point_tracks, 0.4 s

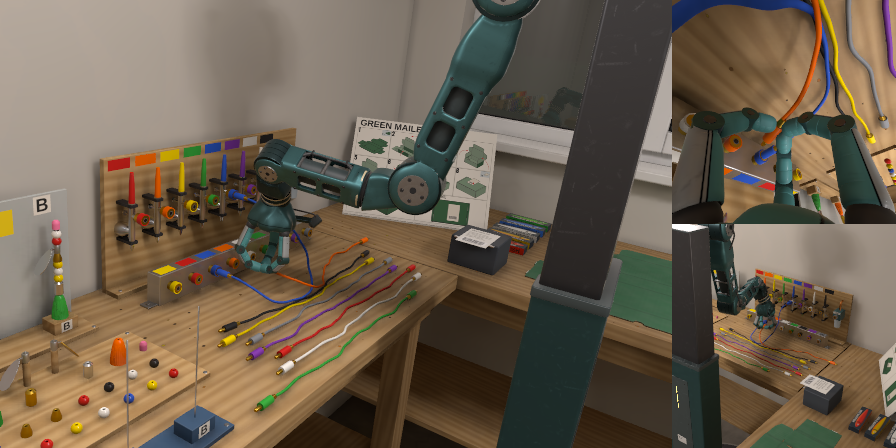R -151 96 1237, -23 96 18, -17 15 -98, 5, tips 0 -19 136, 5 3 136, -7 4 137. Base. Camera 1403, 10 -94 -32
0: (272.3, 213.6, 1.215)
1: (261.7, 269.3, 1.249)
2: (258.1, 272.1, 1.224)
3: (0.000, -0.019, 0.136)
4: (0.005, 0.003, 0.136)
5: (-0.007, 0.004, 0.137)
base: (0.000, 0.000, 0.000)

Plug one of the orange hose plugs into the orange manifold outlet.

0: (264.3, 217.0, 1.239)
1: (253.8, 272.4, 1.268)
2: (248.6, 273.6, 1.250)
3: (0.000, -0.008, 0.131)
4: (-0.006, -0.004, 0.126)
5: (0.008, -0.003, 0.125)
